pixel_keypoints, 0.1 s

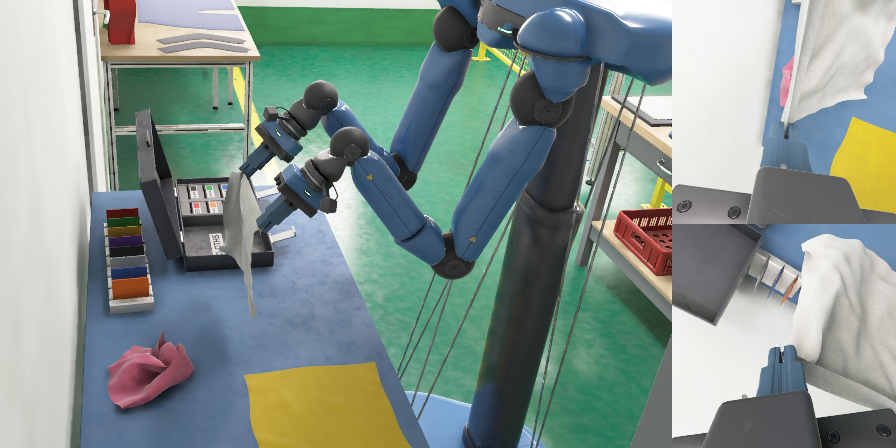R -193 -119 1736, -72 67 17, 62 73 -28, 2. L -138 -2 1542, -74 65 21, 64 56 52, 2. Base. Camera 1102, 8 -86 -50

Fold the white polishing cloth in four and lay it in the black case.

R449359500407406502413421501 L472436496431502496422489494
